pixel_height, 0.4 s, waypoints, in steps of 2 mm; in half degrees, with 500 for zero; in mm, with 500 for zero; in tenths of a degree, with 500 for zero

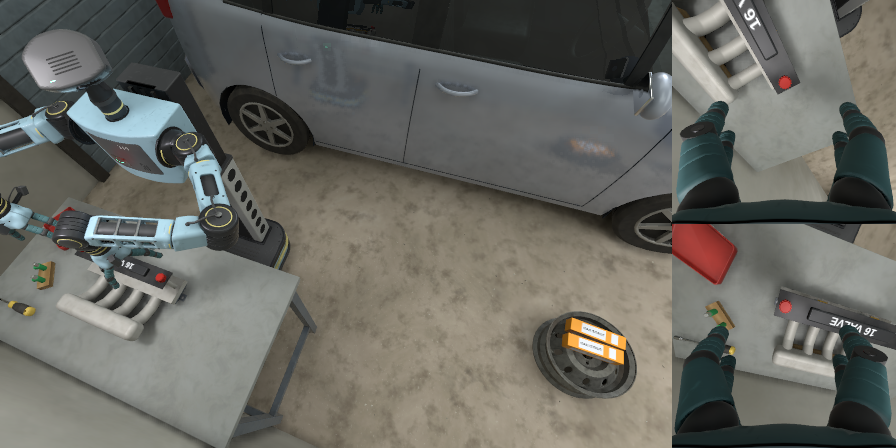R -945 837 448, 0 100 1, 100 0 -6, 112, tips 19 -66 131, 19 66 131, -19 66 131, -19 -66 131. L -623 837 335, 0 100 0, 75 0 66, 112, tips 19 66 131, 19 -66 131, -19 -66 131, -19 66 131. Base. Camera 1950, -6 88 47, 100 6 0

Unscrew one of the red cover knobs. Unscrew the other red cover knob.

R043232553500500500472t500518500i500483500m500483500r500517500 L135265553500500500472t500482500i500517500m500517500r500483500 B500500500
